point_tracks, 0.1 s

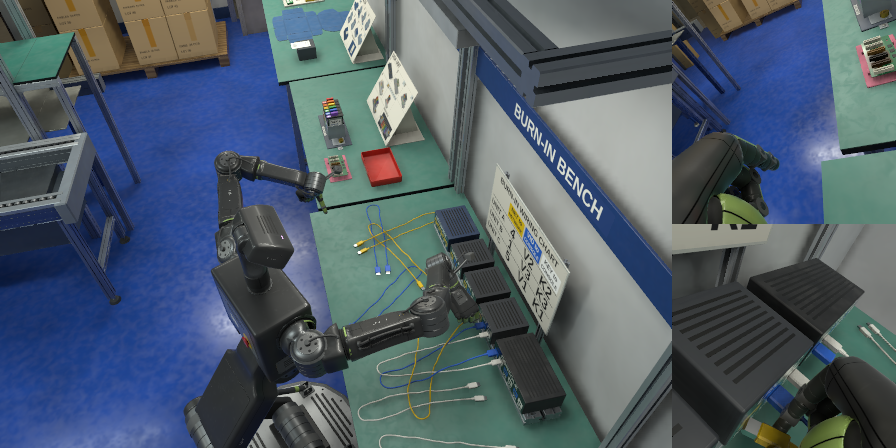R 435 302 1670, 29 63 72, 45 57 -68, 1, tips 15 36 124, 16 59 125, 7 45 63, -10 43 56, -22 42 51. L -73 -81 1934, 22 62 76, 56 56 -62, 72, tips 15 12 123, 15 -106 124, 6 -43 75, -10 -40 66, -21 -39 59. Base. Camera 1498, -8 -71 -70
0: (465.4, 296.8, 1.584)
1: (467.4, 314.1, 1.677)
2: (471.4, 318.6, 1.663)
3: (0.015, 0.036, 0.124)
4: (0.016, 0.059, 0.125)
5: (0.007, 0.045, 0.063)
6: (-0.010, 0.043, 0.056)
7: (-0.022, 0.042, 0.051)
10: (307.2, 179.4, 1.844)
11: (322.1, 207.9, 1.906)
12: (309.0, 194.9, 1.962)
13: (0.015, 0.012, 0.123)
14: (0.015, -0.106, 0.124)
15: (0.006, -0.043, 0.075)
16: (-0.010, -0.040, 0.066)
17: (-0.021, -0.039, 0.059)
base: (0.000, 0.000, 0.000)

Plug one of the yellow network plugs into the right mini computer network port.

0: (463.3, 297.4, 1.583)
1: (465.4, 314.7, 1.677)
2: (469.3, 319.0, 1.663)
3: (0.018, 0.057, 0.115)
4: (0.020, 0.038, 0.117)
6: (-0.011, 0.043, 0.056)
7: (-0.021, 0.042, 0.051)
10: (307.2, 179.4, 1.843)
11: (322.1, 207.9, 1.906)
12: (309.0, 194.9, 1.962)
